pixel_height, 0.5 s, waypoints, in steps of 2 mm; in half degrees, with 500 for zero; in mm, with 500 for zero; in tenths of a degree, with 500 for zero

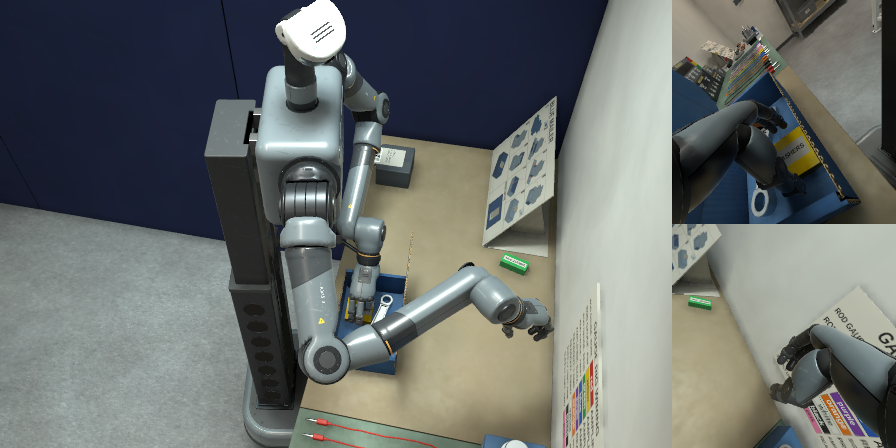R 378 1302 773, 0 100 0, 94 0 35, 32, tips 17 23 123, 26 71 125, 6 71 125, -15 71 121. L 27 1566 1015, 0 100 -1, 17 1 98, 85, tips 17 3 123, 28 -96 125, 6 -101 125, -13 -40 66. Base. Camera 2406, -2 77 64, 100 2 0

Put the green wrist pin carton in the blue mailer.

R519328552500500500501t500500500i500501500m500501500r500500500 L358297436500500500498t500501500i500500500m500505500r500500501 B500500500
